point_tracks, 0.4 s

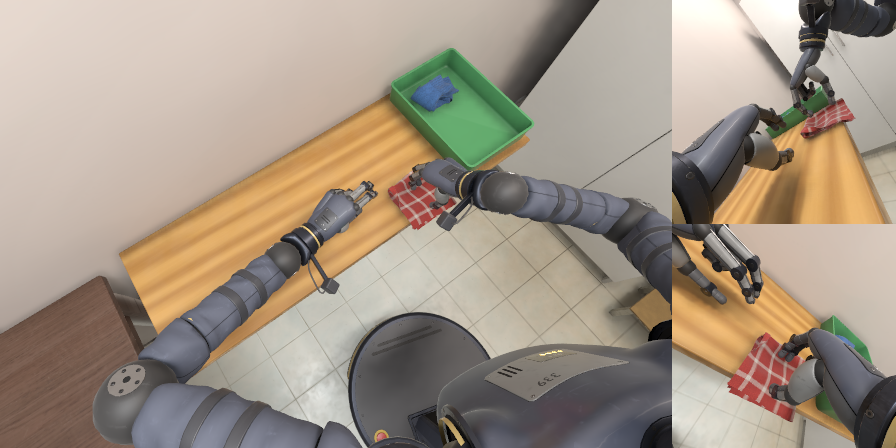R 205 -69 777, -3 29 96, -58 -79 22, 45, tips 15 17 125, 23 76 125, 6 77 126, -10 41 65, -21 39 60. L 56 -37 763, 50 -23 83, -50 71 49, 41, tips 14 -36 125, 21 -90 125, 4 -93 125, -10 -40 66, -21 -39 59. Base. Camera 751, -1 -34 -94
0: (441.3, 169.8, 0.662)
1: (433.0, 203.9, 0.770)
2: (415.1, 182.2, 0.784)
3: (0.015, 0.017, 0.125)
4: (0.023, 0.076, 0.125)
5: (0.006, 0.077, 0.126)
6: (-0.010, 0.041, 0.065)
7: (-0.021, 0.039, 0.060)
10: (332.9, 217.8, 0.663)
11: (352.9, 216.3, 0.778)
12: (367.3, 196.3, 0.748)
13: (0.014, -0.036, 0.125)
14: (0.021, -0.090, 0.125)
15: (0.004, -0.093, 0.125)
16: (-0.010, -0.040, 0.066)
17: (-0.021, -0.039, 0.059)
base: (0.000, 0.000, 0.000)

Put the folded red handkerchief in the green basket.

0: (462.6, 198.0, 0.646)
1: (440.1, 216.8, 0.765)
2: (424.4, 193.1, 0.761)
6: (-0.010, 0.041, 0.066)
10: (333.2, 217.9, 0.662)
11: (353.0, 216.3, 0.778)
12: (367.5, 196.3, 0.747)
14: (0.021, -0.090, 0.126)
15: (0.004, -0.094, 0.125)
